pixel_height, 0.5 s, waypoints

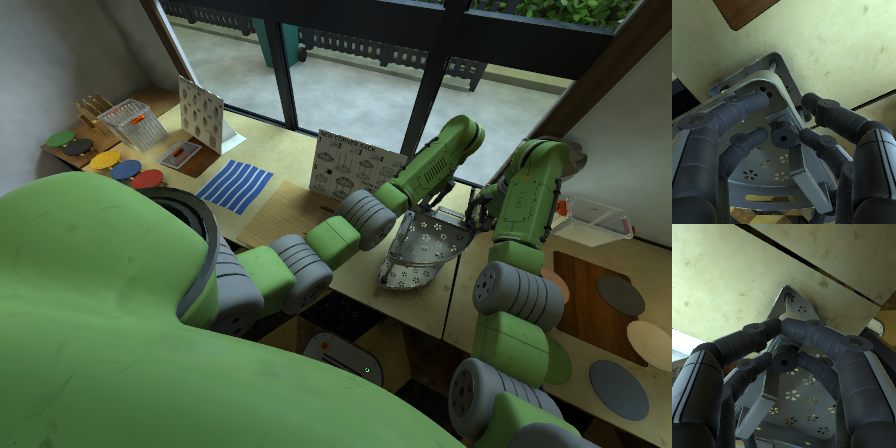R 434 587 369, 0 100 0, 4 0 -100, 0, tips 19 -8 143, 18 5 142, -18 18 146, -18 -17 146. L 287 585 444, 0 100 0, 83 0 55, 28, tips 18 22 147, 18 -22 147, -18 -23 147, -18 22 147. Base. Camera 906, 0 85 53, 100 0 0

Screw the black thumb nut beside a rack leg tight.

R475226319500626500511t500493502i500507503m500495499r500504498 L422207320501374501493t500496500i500504500m500505500r500495500 B500499500
